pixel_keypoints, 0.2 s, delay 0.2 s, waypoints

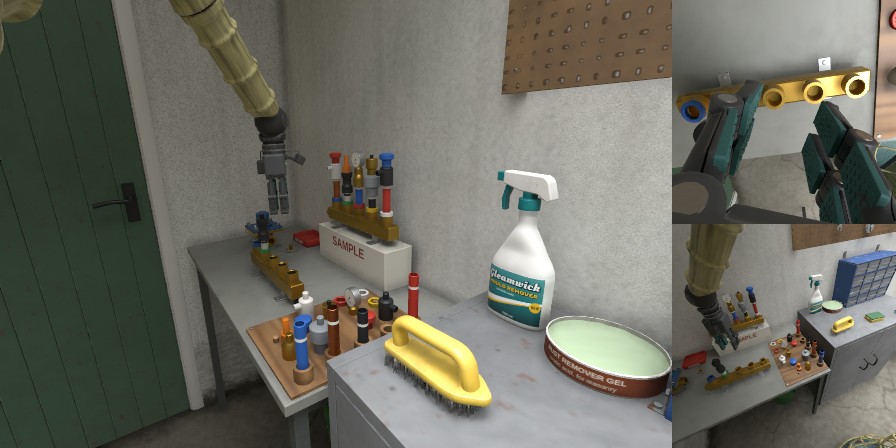R -161 -52 974, 5 96 28, 11 27 -96, 46. Camera 449, -4 -96 -28

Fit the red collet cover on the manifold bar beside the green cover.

R458437463463497461457506468
